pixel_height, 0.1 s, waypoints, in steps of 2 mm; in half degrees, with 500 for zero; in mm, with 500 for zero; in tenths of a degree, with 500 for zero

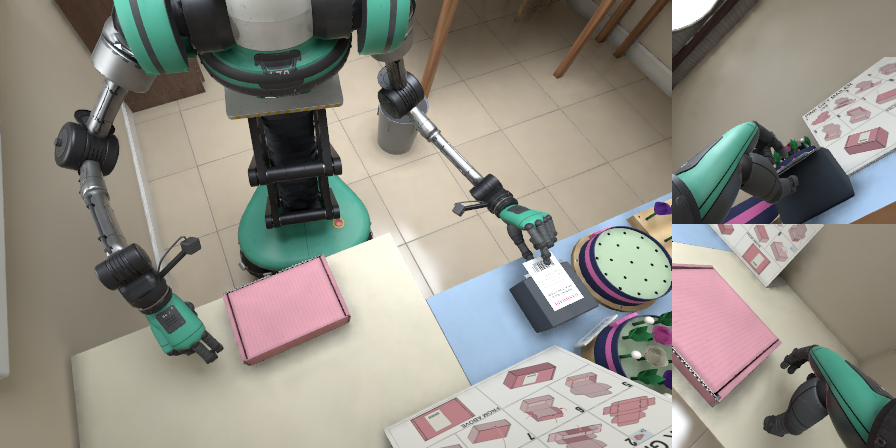R -258 763 123, 0 100 0, 62 0 -78, 73, tips 15 3 125, 24 90 125, 6 90 126, -10 40 66, -21 39 59. L 460 769 283, 35 30 -89, -11 95 28, 18, tips 15 -24 125, 15 -69 125, 6 -44 74, -10 -40 66, -21 -39 59. Base. Camera 1605, 1 90 43, 100 -1 0

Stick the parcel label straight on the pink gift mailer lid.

R203331421500500500499t500501500i500500500m500499500r500500500l499501500 L538259418501500500489t500491500i500506500m500500500r500500500l500499500 B500500500
